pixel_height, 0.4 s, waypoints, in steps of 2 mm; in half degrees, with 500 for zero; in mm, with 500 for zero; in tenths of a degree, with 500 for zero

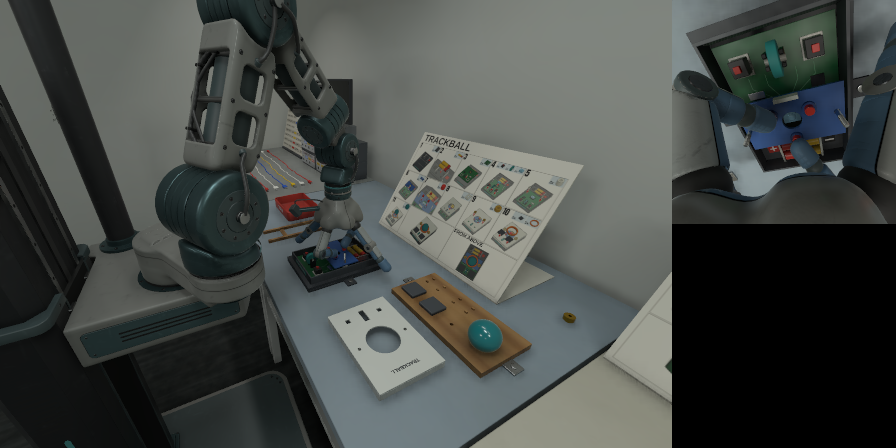R -1 400 622, 0 100 -1, 55 1 83, 28, tips 0 -23 126, 124 0 138, 0 23 125, -124 0 139. Base. Camera 1224, -1 45 90, 100 2 0

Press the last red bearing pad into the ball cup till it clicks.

R339261405501500500479t500509494i491500508m500487492r509500508 B500500500
